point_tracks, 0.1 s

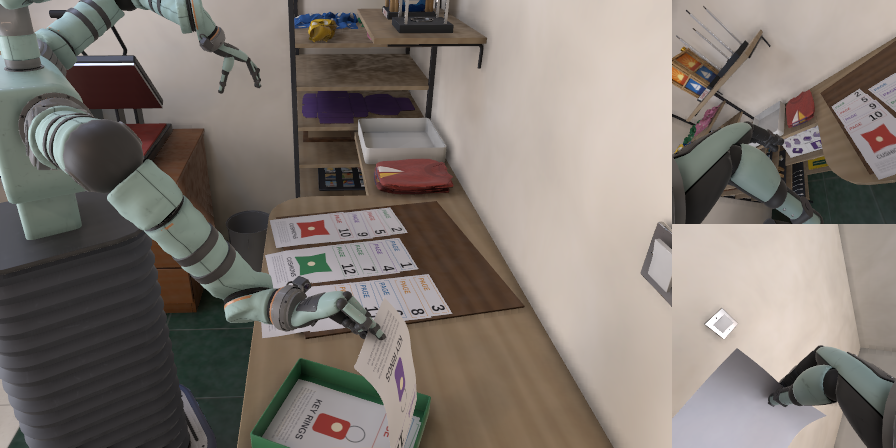R 54 154 733, 81 59 -1, 38 -54 -75, 0, tips 13 35 106, 14 46 106, 6 37 59. L -242 -345 1334, 0 87 49, -84 27 -47, 81, tips 13 10 103, 18 -89 104, 3 -90 105. Base. Camera 722, 0 -87 -49
0: (303.7, 283.7, 0.735)
1: (370.9, 337.4, 0.740)
2: (377.2, 331.8, 0.725)
3: (0.013, 0.035, 0.106)
4: (0.014, 0.046, 0.106)
5: (0.006, 0.037, 0.059)
10: (234.3, 35.9, 1.275)
11: (219.9, 88.6, 1.310)
12: (257.0, 82.8, 1.357)
13: (0.013, 0.010, 0.103)
14: (0.018, -0.089, 0.104)
15: (0.003, -0.090, 0.105)
base: (0.000, 0.000, 0.000)

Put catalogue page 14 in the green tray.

0: (291.1, 300.3, 0.760)
1: (356.3, 352.0, 0.765)
2: (362.1, 347.0, 0.750)
3: (0.013, 0.042, 0.104)
4: (0.015, 0.036, 0.103)
5: (0.006, 0.036, 0.058)
10: (234.6, 36.0, 1.273)
11: (220.2, 88.8, 1.309)
12: (257.2, 83.0, 1.356)
